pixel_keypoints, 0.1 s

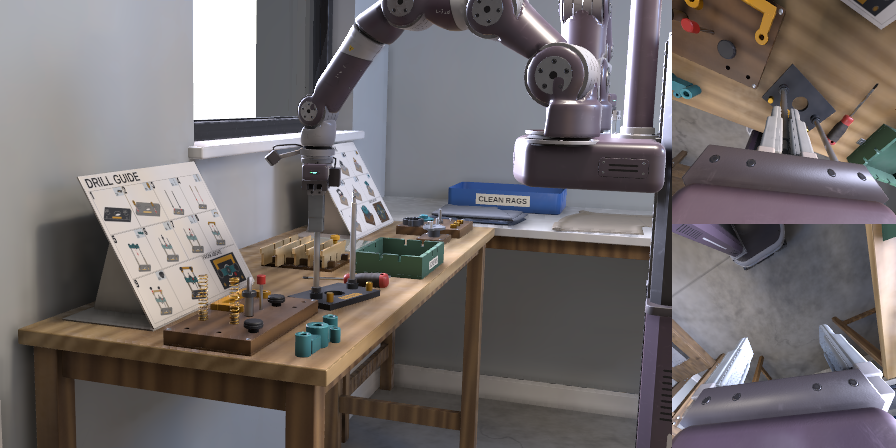R 609 -188 2013, -2 99 15, -81 -10 58, 94. L -39 2 1665, -2 99 15, 8 -15 99, 11. Base. Camera 407, 2 -99 -15

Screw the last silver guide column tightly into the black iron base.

R755306501775383500729380500 L482411501484499505478504497 B500500500
